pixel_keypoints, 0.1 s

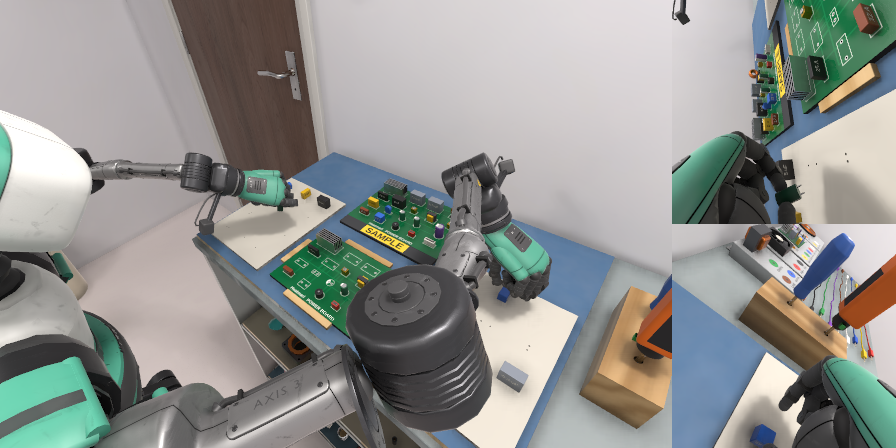R 307 110 585, 10 76 64, 71 40 -58, 21, tips 15 21 124, 15 71 125, 7 44 74, -10 40 66, -21 39 59. L -129 -48 813, 20 16 97, -98 -4 21, 3, tips 18 -33 107, 19 -57 108, 7 -44 68, -10 -42 60, -22 -41 54. Base. Camera 551, -10 -76 -64

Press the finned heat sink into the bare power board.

R693516500661583503688602497t500500500i500500500m500500500r500500500l500500500 L421471487444472487450473487t500499498i500503498m500500500r500500499l500500500 B500500500
